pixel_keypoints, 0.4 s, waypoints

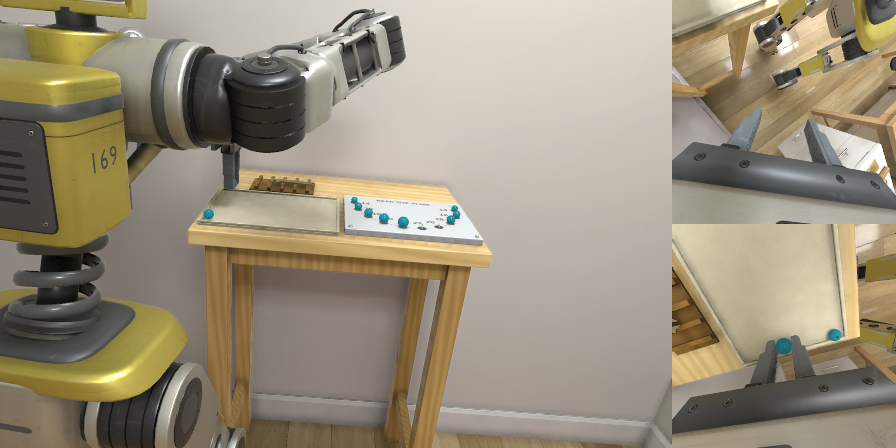R -214 -89 969, -8 92 38, -9 37 -92, 21. L -431 -161 963, -3 99 -10, -65 -9 -76, 60. Base. Camera 358, 9 -92 -38

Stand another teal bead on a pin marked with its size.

R467356481465442479462449484 L293296500 B500500500
